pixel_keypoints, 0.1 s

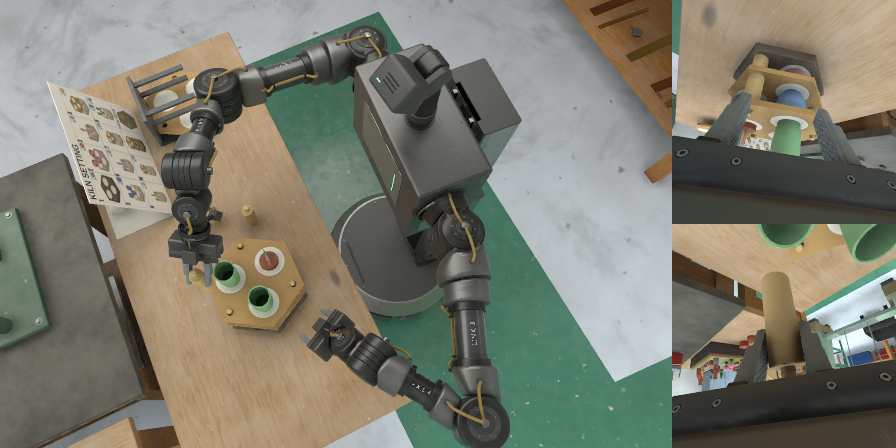R -321 130 1190, -8 83 55, 99 14 -6, 33. L -53 256 1280, -44 -6 90, -62 75 -25, 71. Base. Camera 1495, -2 -33 -94

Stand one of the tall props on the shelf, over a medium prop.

R369545502371606501379607503 L499668500 B500500500
